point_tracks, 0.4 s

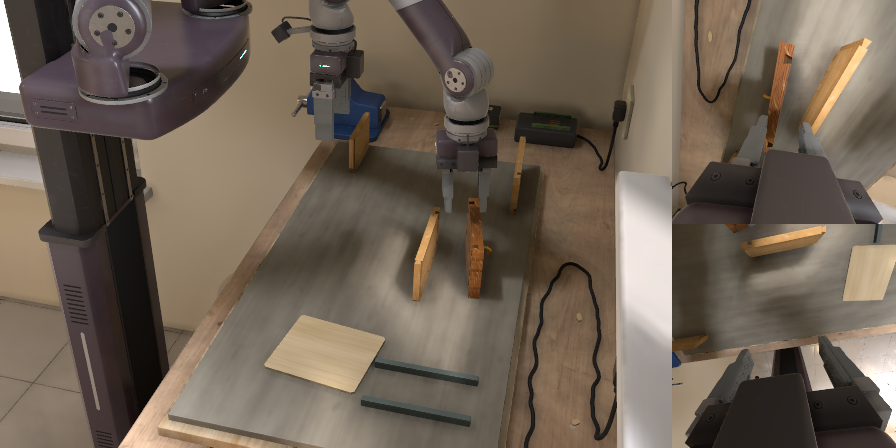R -4 -169 1320, 0 85 53, -25 51 -82, 94. L 214 -36 1360, 7 87 49, -99 2 10, 45. Base. Camera 846, -1 -85 -53
0: (331.9, 46.0, 1.256)
1: (340.9, 103.9, 1.366)
2: (322.9, 133.0, 1.273)
10: (465.4, 134.6, 1.300)
11: (444.4, 201.8, 1.363)
12: (484.5, 201.0, 1.357)
base: (0.000, 0.000, 0.000)

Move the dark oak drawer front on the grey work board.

0: (331.5, 46.2, 1.255)
1: (340.6, 104.0, 1.366)
2: (322.4, 133.2, 1.272)
10: (464.8, 134.9, 1.300)
11: (443.9, 202.0, 1.363)
12: (483.9, 201.2, 1.356)
base: (0.013, 0.053, -0.020)
